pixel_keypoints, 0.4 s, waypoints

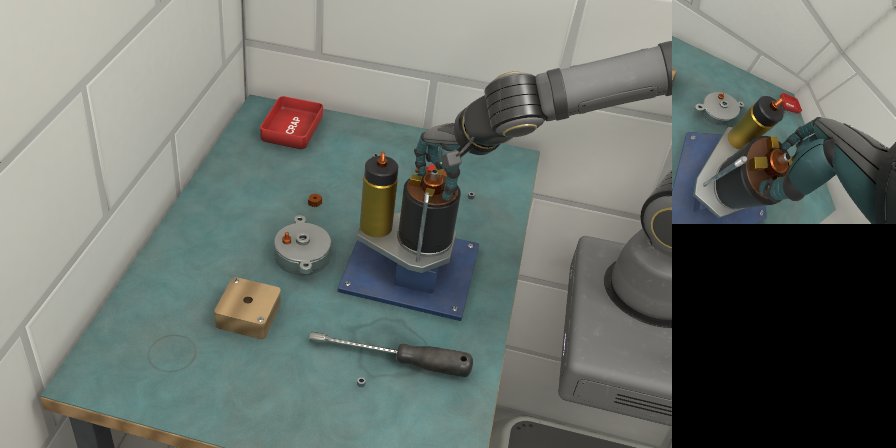R 140 -61 1176, -6 75 66, -50 -59 64, 31, tips 12 9 104, 13 70 105, 5 37 60. Base. Camera 901, 4 -75 -66

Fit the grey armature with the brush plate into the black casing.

R610321495602434504594422487t504545485i505460487m500500498 B500500500
